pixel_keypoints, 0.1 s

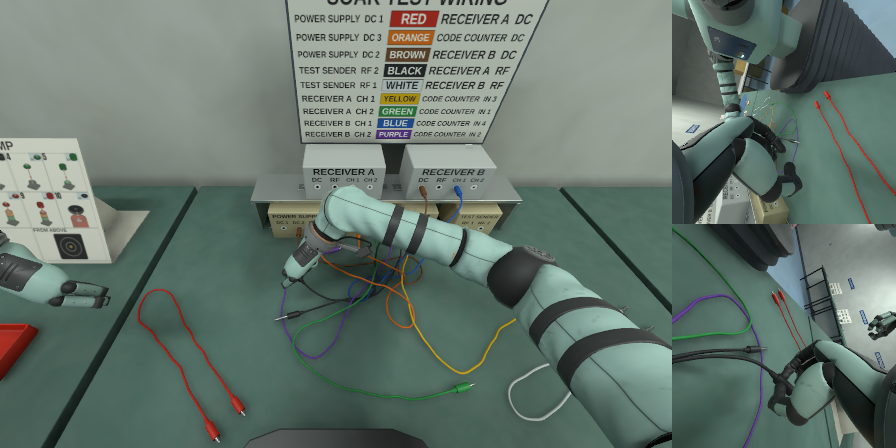R -84 116 555, -21 48 85, -72 51 -47, 1, tips 15 29 90, 15 48 92, 6 37 53. L -352 105 382, 12 40 91, -94 -25 24, 8, tips 15 -25 90, 14 -55 92, 5 -36 62. Base. Head 0 39. Camera 553, 0 -68 -73

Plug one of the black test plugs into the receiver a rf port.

R471523482470556484464561491t503520488i505481485m500500500 L156579500256599502271610499t500500500i500500500m500499500 B500500500
